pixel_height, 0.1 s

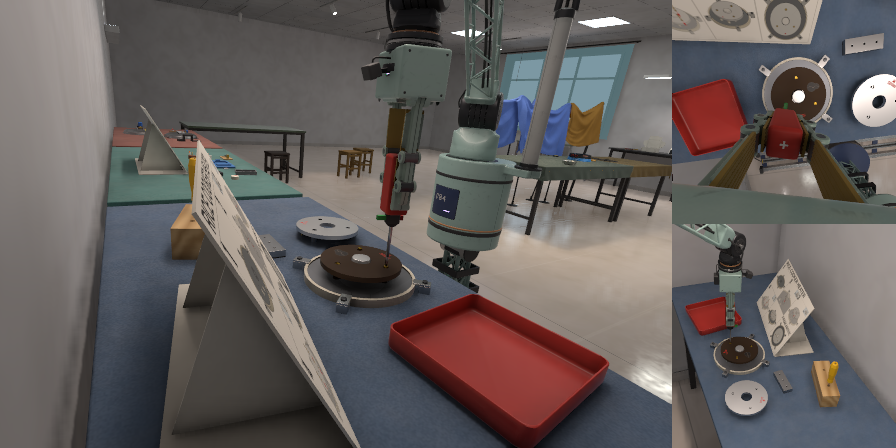R 122 143 664, 1 100 0, -22 0 98, 41. Camera 336, 2 30 95, 100 -8 0

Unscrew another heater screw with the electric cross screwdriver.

R394196187500500500488
